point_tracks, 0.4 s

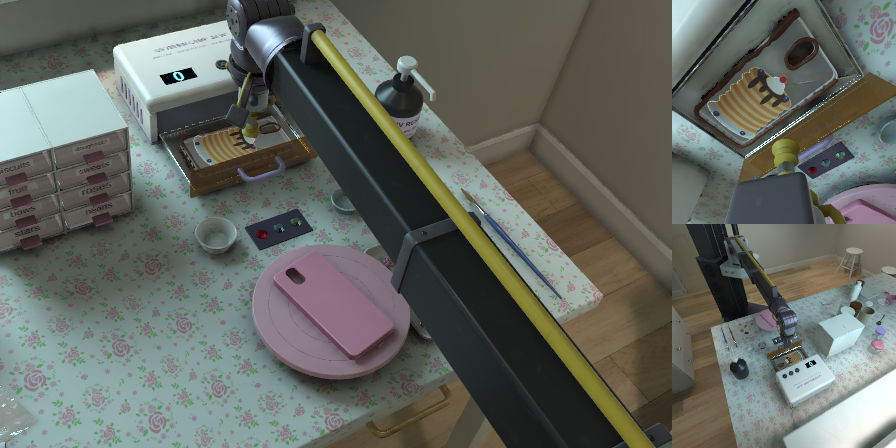R -120 -130 1140, -13 65 75, 99 4 15, 40. Camera 856, 14 -65 -75
0: (254.8, 62.7, 1.050)
1: (228.2, 129.5, 1.135)
2: (270.9, 131.8, 1.144)

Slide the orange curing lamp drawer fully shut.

0: (273.9, 95.7, 1.032)
1: (245.4, 161.1, 1.117)
2: (288.8, 163.2, 1.126)
